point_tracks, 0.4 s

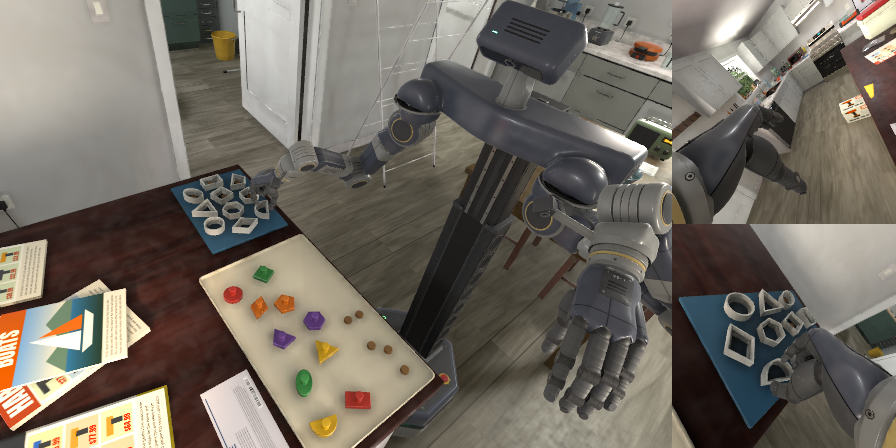R -223 -63 1165, -14 73 67, -91 -36 21, 21, tips 15 21 125, 15 71 125, 6 43 74, -10 40 66, -22 39 59. L 269 177 468, -32 89 32, 41 -17 89, 96, tips 15 12 123, 21 -106 124, 4 -106 125, -13 -107 122, -28 -104 102. Base. Camera 821, 12 -73 -67
0: (262.9, 170.5, 1.085)
1: (268.3, 204.8, 1.161)
2: (256.8, 200.1, 1.170)
3: (0.015, 0.021, 0.125)
4: (0.015, 0.071, 0.125)
5: (0.006, 0.043, 0.074)
6: (-0.010, 0.040, 0.066)
7: (-0.022, 0.039, 0.059)
10: (605.4, 284.7, 0.429)
11: (548.1, 344.7, 0.520)
12: (557.5, 393.1, 0.416)
13: (0.015, 0.012, 0.123)
14: (0.021, -0.106, 0.124)
15: (0.004, -0.106, 0.125)
16: (-0.013, -0.107, 0.122)
17: (-0.028, -0.104, 0.102)
base: (0.000, 0.000, 0.000)

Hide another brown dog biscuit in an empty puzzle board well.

0: (282.6, 191.8, 1.022)
1: (287.3, 224.5, 1.105)
2: (274.2, 224.0, 1.099)
3: (0.015, 0.023, 0.125)
4: (0.015, 0.070, 0.125)
6: (-0.010, 0.040, 0.065)
7: (-0.021, 0.039, 0.059)
10: (605.4, 284.6, 0.430)
11: (548.0, 344.6, 0.520)
12: (557.4, 393.0, 0.416)
